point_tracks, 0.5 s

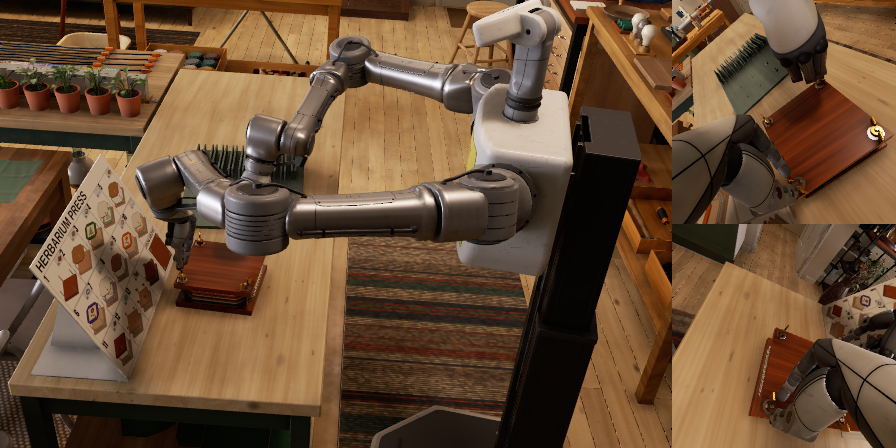R -172 21 1745, 6 67 74, -45 68 -58, 4, tips 16 36 134, 17 64 135, 7 47 80, -11 44 71. L -327 78 1642, -8 95 32, -11 31 -95, 4, tips 16 -36 134, 17 -65 136, 7 -47 79, -11 -44 71. Base. Camera 1107, 6 -83 -55
0: (251.1, 195.1, 1.657)
1: (261.5, 228.7, 1.752)
2: (256.1, 235.9, 1.738)
3: (0.016, 0.036, 0.134)
4: (0.017, 0.064, 0.135)
5: (0.007, 0.047, 0.080)
6: (-0.011, 0.044, 0.071)
10: (182.0, 205.9, 1.604)
11: (179.6, 261.6, 1.630)
12: (182.9, 257.7, 1.653)
13: (0.016, -0.036, 0.134)
14: (0.017, -0.065, 0.136)
15: (0.007, -0.047, 0.079)
16: (-0.011, -0.044, 0.071)
base: (0.000, 0.000, 0.000)

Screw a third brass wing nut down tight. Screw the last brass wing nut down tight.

0: (266.6, 194.8, 1.660)
1: (256.5, 228.8, 1.750)
2: (261.9, 235.9, 1.738)
4: (0.017, 0.064, 0.136)
6: (-0.010, 0.043, 0.072)
10: (165.3, 209.8, 1.590)
11: (183.6, 261.4, 1.634)
12: (175.9, 259.7, 1.647)
13: (0.015, -0.036, 0.134)
14: (0.016, -0.065, 0.136)
15: (0.007, -0.047, 0.080)
16: (-0.011, -0.043, 0.071)
